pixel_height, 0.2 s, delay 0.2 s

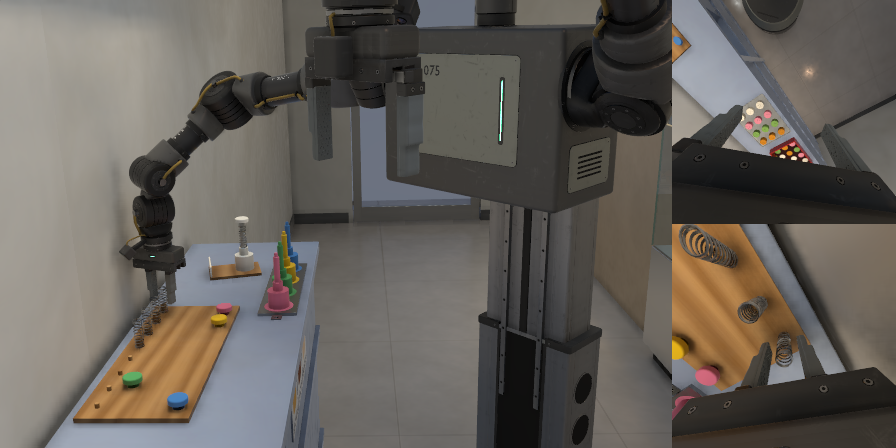R -416 609 1540, 0 100 0, -93 0 37, 36. L 22 132 693, 0 100 0, 66 0 -75, 110. Base. Camera 657, -1 28 96, 100 3 0

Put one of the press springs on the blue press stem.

R162297045500500501481 L362154524 B500500500
